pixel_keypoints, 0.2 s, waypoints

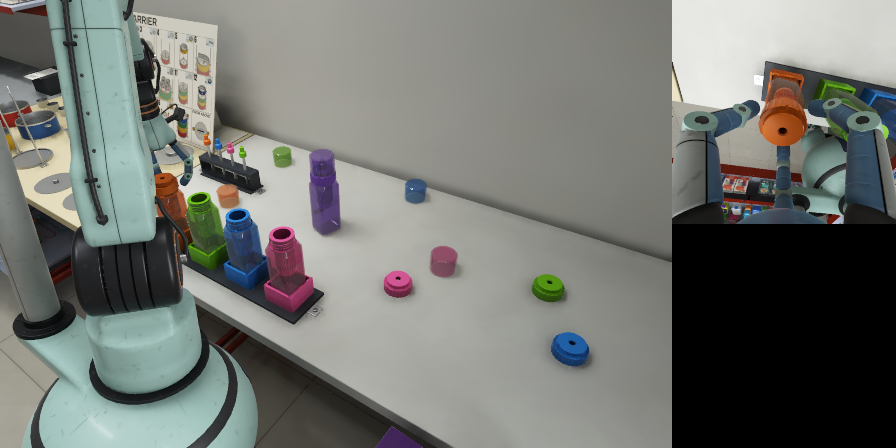R -363 -90 1010, 4 81 59, 58 47 -67, 63, tips 0 -39 146, 34 19 146, -34 19 146. Base. Camera 671, -5 -81 -59

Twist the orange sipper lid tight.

R313357500321422502336448498t500498501i501501501m498502500 B500500500
